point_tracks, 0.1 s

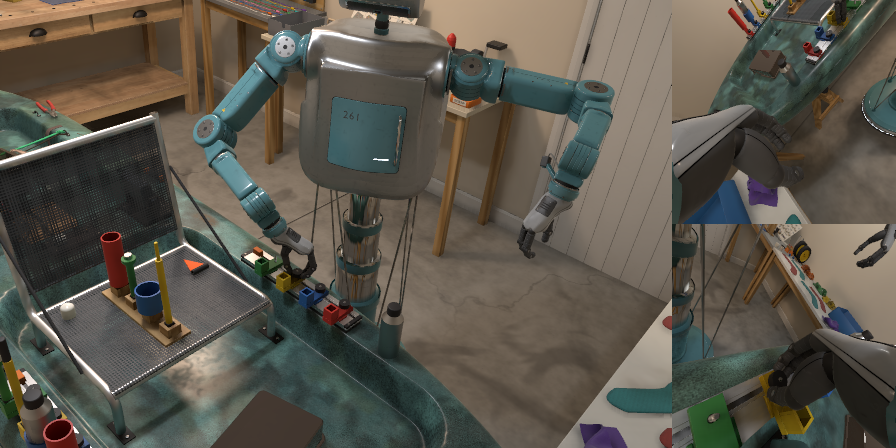R -101 125 1669, -6 83 55, 98 16 -14, 22, tips 15 26 124, 24 63 125, 6 63 125. L 465 47 1460, 19 70 69, 77 -54 33, 40, tips 15 -19 124, 24 -74 125, 6 -74 126. Base. Camera 1066, 6 -83 -55
0: (298.4, 232.8, 1.603)
1: (289.3, 268.8, 1.672)
2: (304.7, 271.6, 1.666)
3: (0.015, 0.026, 0.124)
4: (0.024, 0.063, 0.125)
5: (0.006, 0.063, 0.125)
10: (538.0, 206.3, 1.377)
11: (544.6, 236.3, 1.470)
12: (527.4, 250.5, 1.450)
13: (0.015, -0.019, 0.124)
14: (0.024, -0.074, 0.125)
15: (0.006, -0.074, 0.126)
base: (0.000, 0.000, 0.000)

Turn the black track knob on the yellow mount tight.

0: (298.2, 232.7, 1.603)
1: (292.2, 269.3, 1.671)
2: (301.5, 271.0, 1.667)
3: (0.017, 0.046, 0.119)
4: (0.022, 0.055, 0.123)
5: (0.006, 0.054, 0.122)
10: (537.9, 206.2, 1.376)
11: (544.5, 236.3, 1.470)
12: (527.3, 250.4, 1.450)
13: (0.016, -0.020, 0.124)
15: (0.006, -0.073, 0.125)
